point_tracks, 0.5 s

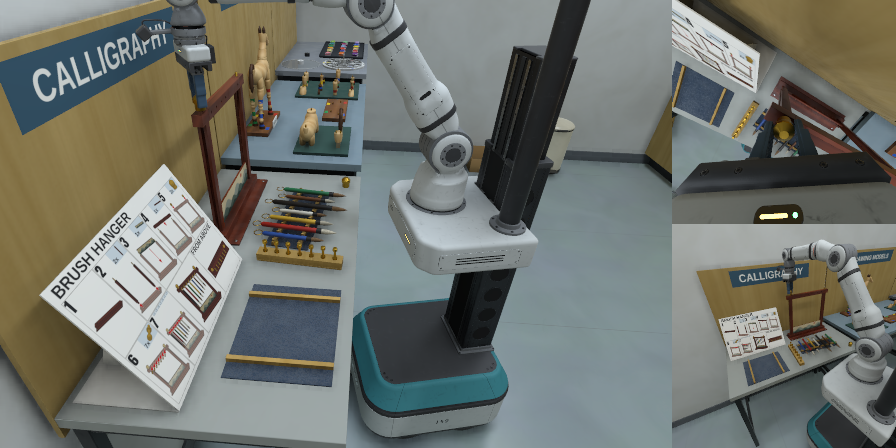R -308 -280 948, -3 83 56, -53 -49 70, 29. Base. Camera 687, 2 -83 -56
0: (189.4, 41.9, 0.880)
1: (201.5, 101.9, 0.931)
2: (195.1, 95.8, 0.965)
base: (0.000, 0.000, 0.000)

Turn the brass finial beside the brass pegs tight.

0: (189.2, 41.4, 0.880)
1: (194.6, 99.5, 0.940)
2: (201.5, 97.3, 0.954)
